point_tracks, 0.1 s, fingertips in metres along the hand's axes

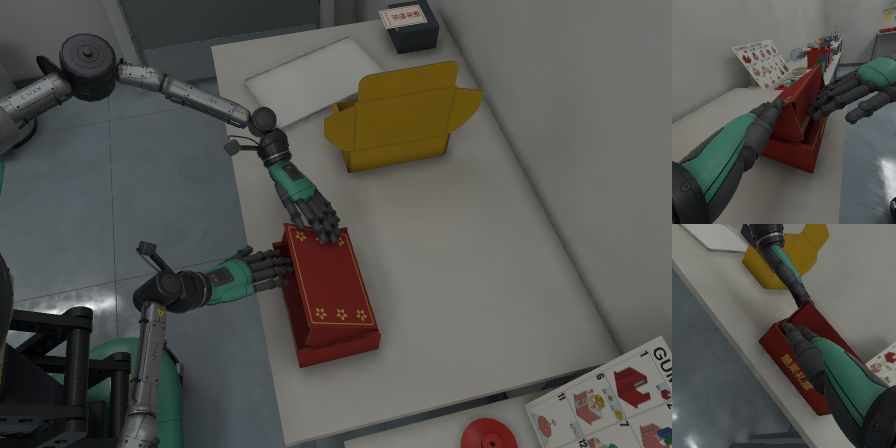R -180 130 1090, 12 47 87, 80 -57 20, 28, tips 56 104 74, 27 144 97, 3 150 105, -17 144 99, -40 123 85. L -97 13 1163, -13 89 44, -81 -35 47, 29, tips 55 -105 73, 27 -144 97, 4 -153 102, -17 -144 98, -40 -123 85. Base. Camera 1842, 0 -54 -84
0: (222.1, 265.4, 0.986)
1: (229.9, 298.6, 1.086)
2: (251.0, 283.6, 1.095)
3 thumb: (0.056, 0.104, 0.074)
4 index: (0.027, 0.144, 0.097)
5 middle: (0.003, 0.150, 0.105)
6 ring: (-0.017, 0.144, 0.099)
7 little: (-0.040, 0.123, 0.085)
10: (293.3, 174.5, 1.110)
11: (278.4, 225.0, 1.174)
12: (296.8, 233.5, 1.151)
13 thumb: (0.055, -0.105, 0.073)
14 index: (0.027, -0.144, 0.097)
15 middle: (0.004, -0.153, 0.102)
16 ring: (-0.017, -0.144, 0.098)
17 little: (-0.040, -0.123, 0.085)
base: (0.000, 0.000, 0.000)

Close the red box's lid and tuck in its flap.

0: (221.0, 267.1, 0.989)
1: (228.6, 300.1, 1.089)
2: (250.0, 285.0, 1.098)
3 thumb: (0.056, 0.104, 0.075)
5 middle: (0.003, 0.152, 0.103)
6 ring: (-0.019, 0.145, 0.096)
10: (287.9, 180.2, 1.118)
11: (278.9, 229.4, 1.189)
12: (297.1, 237.6, 1.163)
13 thumb: (0.056, -0.103, 0.075)
14 index: (0.027, -0.143, 0.096)
15 middle: (0.004, -0.153, 0.101)
16 ring: (-0.018, -0.142, 0.101)
17 little: (-0.040, -0.122, 0.085)
